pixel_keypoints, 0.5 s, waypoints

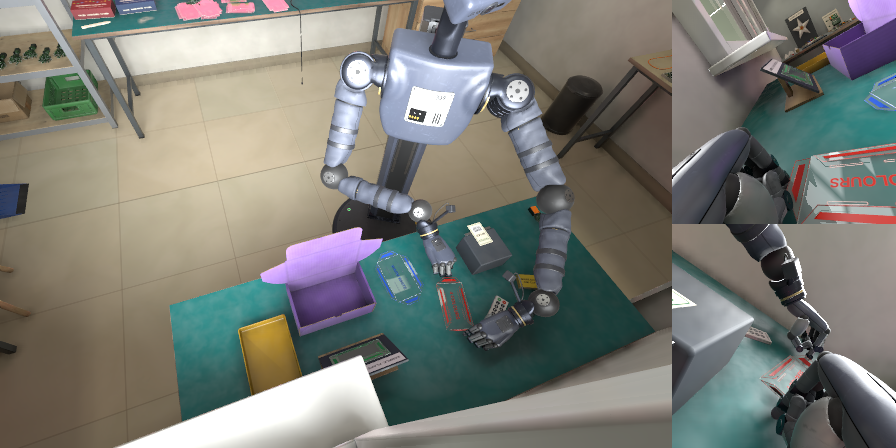R 355 158 1108, 19 78 59, 37 50 -78, 0, tips 21 44 80, 18 46 124, 6 44 74, -10 41 66, -22 39 60. L 387 323 1003, -44 52 73, 76 -21 61, 0, tips 22 -44 80, 17 -48 124, 6 -44 74, -10 -40 66, -22 -39 60. Base. Camera 1784, 6 -54 -84

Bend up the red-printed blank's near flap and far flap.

R608537490606575491610581491t500500500i499500500m500500500r500500500l500500499 L659646511629662511626666511t500500500i498496501m500500500r500500500l500500499 B500500499
